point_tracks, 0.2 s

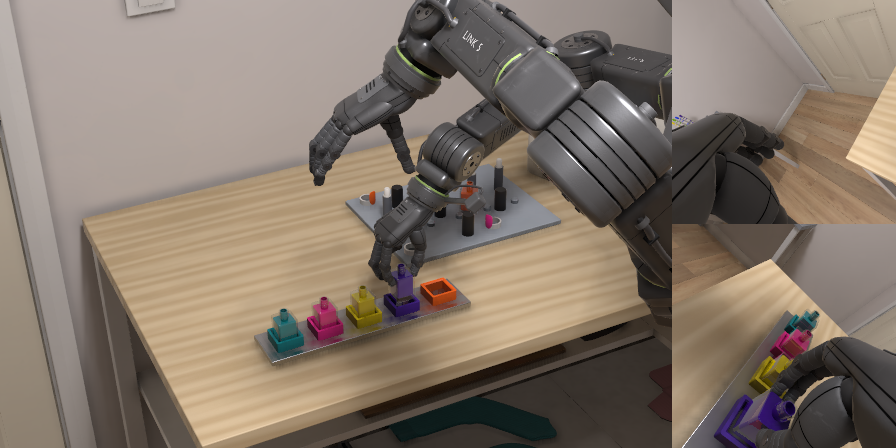R 97 75 1688, 4 86 50, -91 24 -34, 27, tips 13 19 104, 20 58 105, 5 58 105, -8 35 47, -18 35 43. L 32 -63 1253, 4 86 50, 100 -4 -1, 81, tips 13 10 103, 18 -89 104, 3 -90 105, -11 -90 102, -24 -88 86. Base. Camera 993, -4 -86 -51
0: (398.5, 203.4, 1.627)
1: (413.3, 268.9, 1.696)
2: (385.8, 276.9, 1.680)
3: (0.013, 0.019, 0.104)
4: (0.020, 0.058, 0.105)
5: (0.005, 0.058, 0.105)
6: (-0.008, 0.035, 0.047)
7: (-0.018, 0.035, 0.043)
10: (359.9, 66.4, 1.193)
11: (408.1, 164.4, 1.253)
12: (318.3, 168.4, 1.254)
13: (0.013, 0.010, 0.103)
14: (0.018, -0.089, 0.104)
15: (0.003, -0.090, 0.105)
16: (-0.011, -0.090, 0.102)
17: (-0.024, -0.088, 0.086)
base: (0.000, 0.000, 0.000)

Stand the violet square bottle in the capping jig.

0: (398.6, 210.4, 1.633)
1: (409.0, 276.7, 1.699)
2: (390.2, 282.2, 1.688)
3: (0.014, 0.031, 0.102)
4: (0.019, 0.050, 0.104)
5: (0.005, 0.053, 0.103)
6: (-0.009, 0.035, 0.047)
10: (360.0, 66.4, 1.193)
11: (408.3, 164.4, 1.253)
12: (318.5, 168.5, 1.254)
